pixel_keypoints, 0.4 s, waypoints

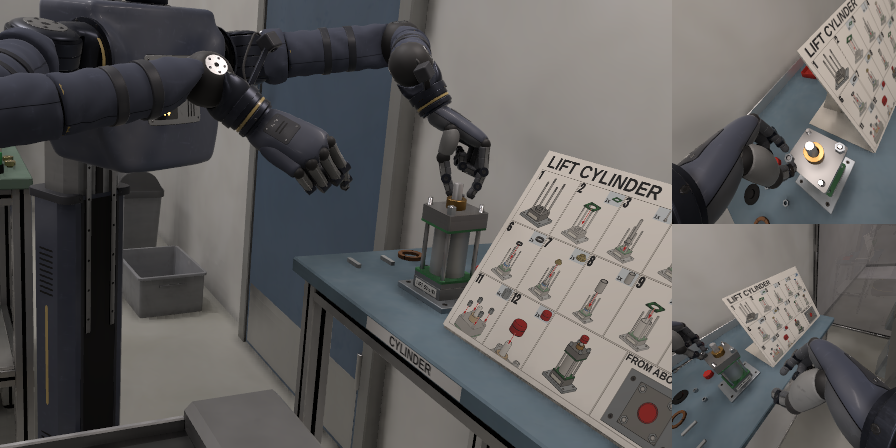R -4 -62 1076, 41 58 70, 73 24 -64, 11, tips 15 28 124, 15 65 125, 6 43 74, -10 40 66, -21 39 59. L 205 -57 1250, -11 99 5, -99 -11 4, 9, tips 16 -31 124, 16 -63 126, 6 -45 64, -10 -42 58, -22 -41 52. Base. Camera 427, 9 -96 -26

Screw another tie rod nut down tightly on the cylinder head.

R458347500487430501505437498t500500500i500500500m500500500l499500500 L621340495618451494628450507t499501500i500500500m500502509r500501506l501501505 B500500500
